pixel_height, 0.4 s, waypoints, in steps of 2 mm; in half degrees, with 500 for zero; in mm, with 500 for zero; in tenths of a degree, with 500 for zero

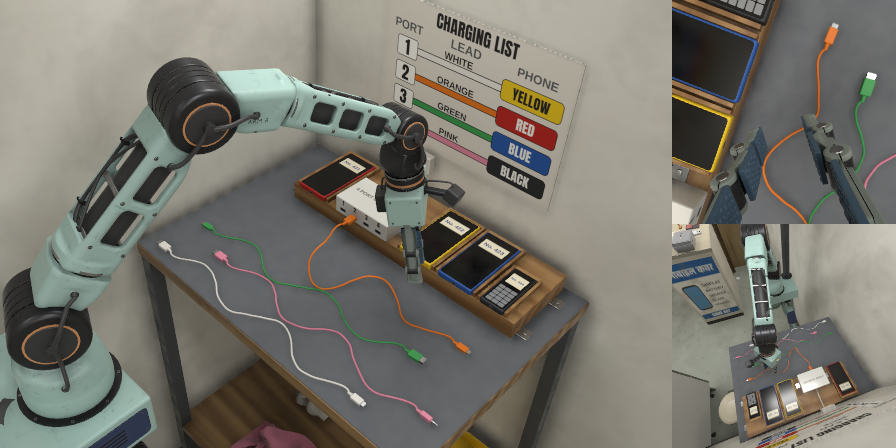R 155 881 940, 17 99 -2, -16 1 -99, 40. Base. Camera 1843, 1 65 76, 100 -2 0

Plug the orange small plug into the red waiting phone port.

R453306468499550500500
